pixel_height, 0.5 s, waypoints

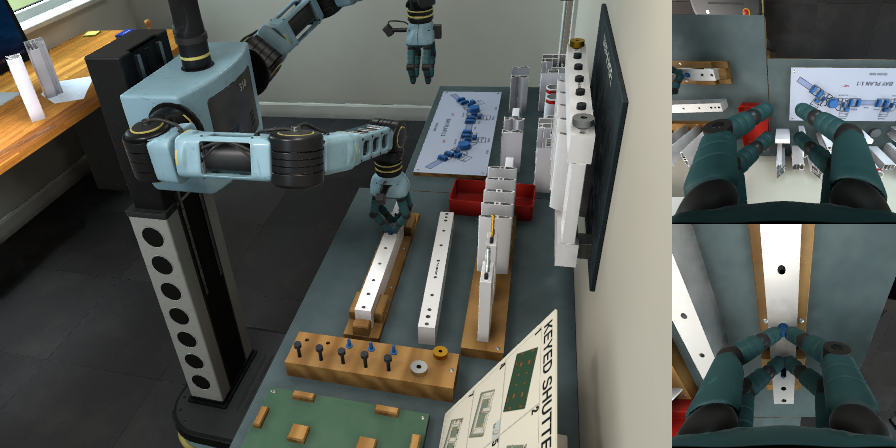R 49 773 1138, 0 100 0, -96 0 29, 1, tips 19 -9 131, 19 8 131, -19 6 130, -19 -5 130. L 158 544 1438, 0 100 0, 29 0 96, 22, tips 19 19 131, 19 -19 131, -19 -19 131, -19 19 131. Base. Camera 834, -6 56 83, 99 10 0

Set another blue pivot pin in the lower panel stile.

R390217078500500500517t500492500i500509500m500508500r500490500 L421074290500500500501t500500500i500499500m500500500r500500500 B500500500
